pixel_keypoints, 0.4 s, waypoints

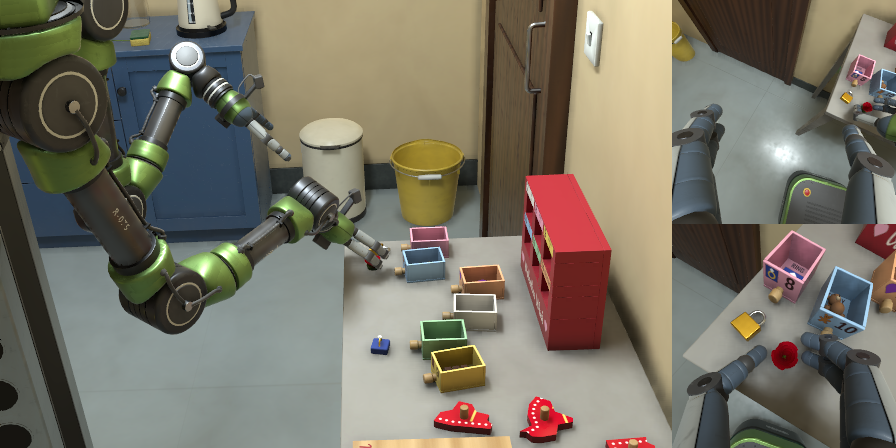R 71 62 1678, 67 51 54, 51 20 -83, 37, tips 0 -27 145, 12 26 146, -12 26 147. L -130 -173 1764, 64 52 56, 35 45 -82, 126, tips 0 75 145, 12 -74 147, -12 -74 147. Base. Camera 920, -6 -87 -50

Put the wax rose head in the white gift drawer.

R494499500528541497540549503t500506500i500493500m500493500 L397325500448395500428357500 B500500500
